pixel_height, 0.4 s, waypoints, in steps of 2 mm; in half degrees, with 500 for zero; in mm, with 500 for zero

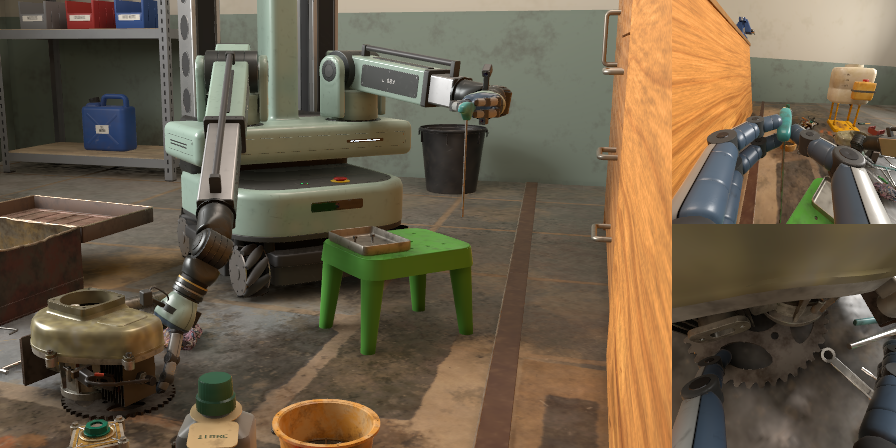R -340 562 1380, -47 84 -28, -62 -9 78, 126, tips 0 -69 147, 12 102 130, -12 102 130. L 269 117 1644, -38 0 -93, -93 0 38, 5, tips 0 13 145, 12 -10 145, -12 -8 146. Camera 585, 0 21 98, 100 0 0

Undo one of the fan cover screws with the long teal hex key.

R154372008504495501500t500484492i500500500m500500500 L471107234500500500495t500483492i500517491m500515492
